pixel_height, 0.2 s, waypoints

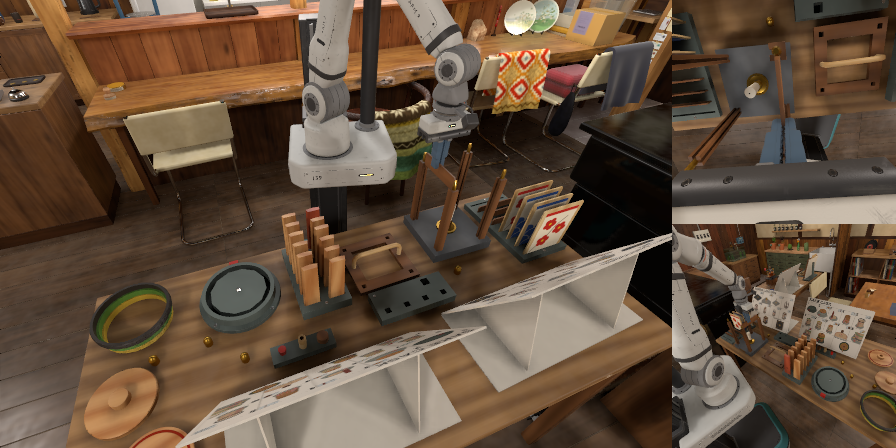R 241 435 707, 1 100 0, -95 1 -32, 3. Base. Camera 693, -1 67 74, 100 2 0

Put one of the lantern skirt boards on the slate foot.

R435168241500500500503 B500500500
